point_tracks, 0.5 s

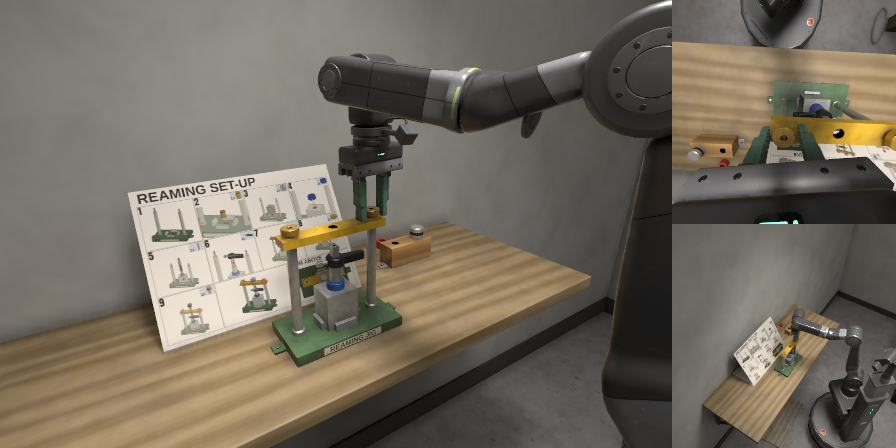R 65 -23 666, 4 94 34, -79 24 -56, 39. Base. Camera 435, -4 -94 -35
0: (370.3, 143.8, 0.625)
1: (382.1, 207.1, 0.683)
2: (358.2, 214.1, 0.649)
base: (0.000, 0.000, 0.000)

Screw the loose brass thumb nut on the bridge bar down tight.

0: (370.5, 144.1, 0.625)
1: (375.2, 209.8, 0.671)
2: (366.2, 211.9, 0.662)
